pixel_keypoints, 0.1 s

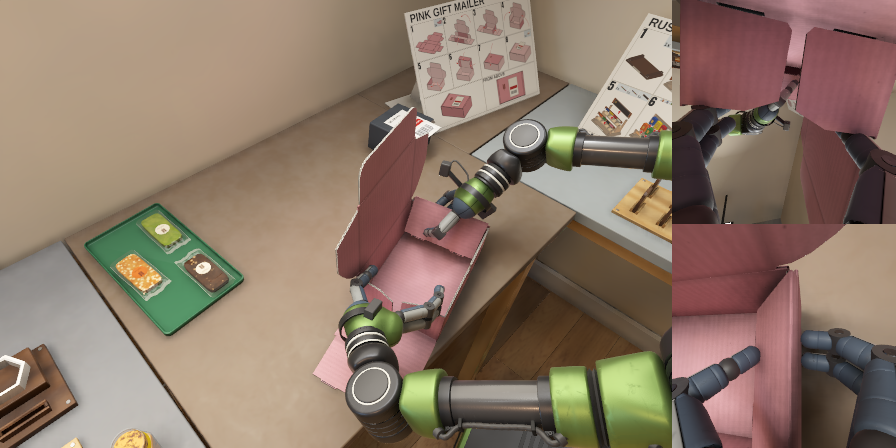R 187 6 917, -56 48 68, 42 -54 73, 36, tips 0 -30 129, 12 23 130, -12 23 130. L 111 101 752, 51 -43 74, -86 -31 42, 100, tips 0 59 145, 12 -58 146, -12 -58 147. Base. Camera 692, 1 -70 -72

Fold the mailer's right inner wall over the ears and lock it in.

R632468498584516515594495505t500505499i500497499m500497499 L534659511534576512602613505t500502500i500502500m500499500 B500500500
